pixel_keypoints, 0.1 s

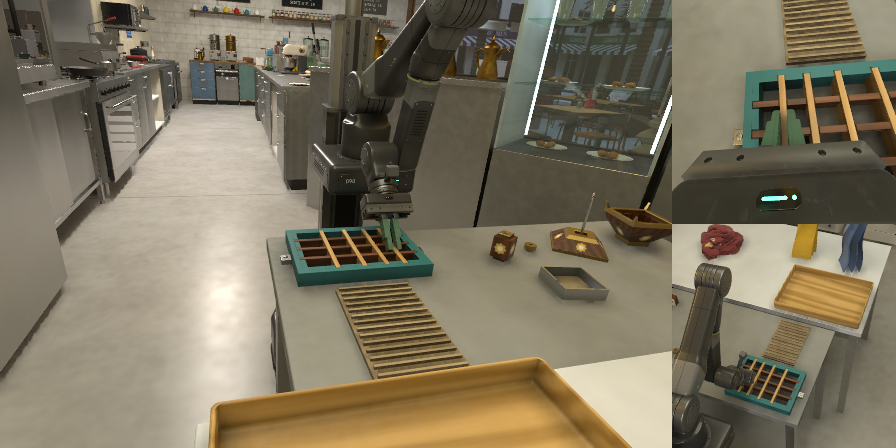R 128 49 880, 12 94 -33, -97 4 -24, 9. Base. Camera 396, 6 -92 -39

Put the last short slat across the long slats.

R547459501565532503547533499 B500500500
